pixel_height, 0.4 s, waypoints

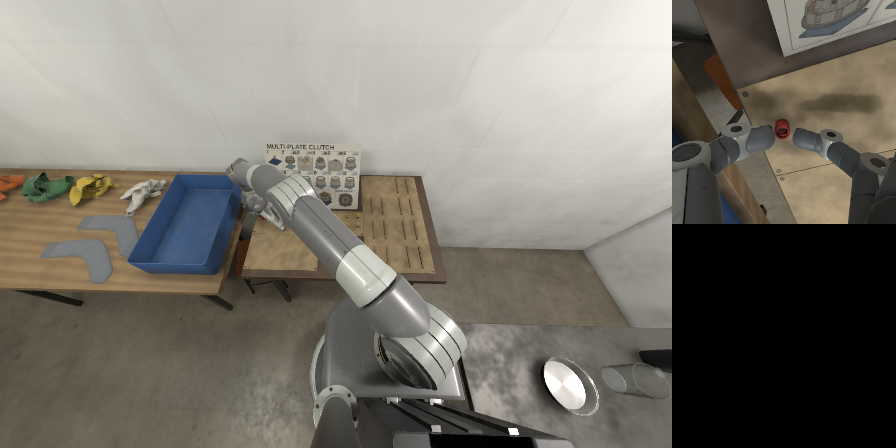R -340 853 597, 0 100 0, 93 0 -37, 17, tips 0 -21 158, 30 124 157, 0 19 160, -30 125 157. Camera 874, 0 84 55, 100 0 0

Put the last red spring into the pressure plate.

R262216021500500500491t500505500i500500500m500495500r500500500
